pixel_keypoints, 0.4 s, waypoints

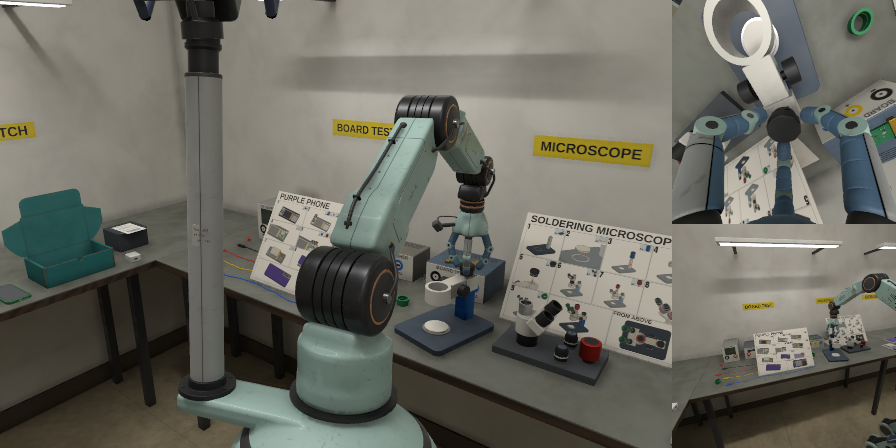R 340 107 1342, 1 95 31, 32 -30 90, 45, tips 0 -30 146, 26 15 147, -27 15 147. Base. Camera 686, -1 -95 -31

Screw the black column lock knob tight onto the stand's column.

R633494500638565506621555495t500500500i500500500m500500500 B500500500
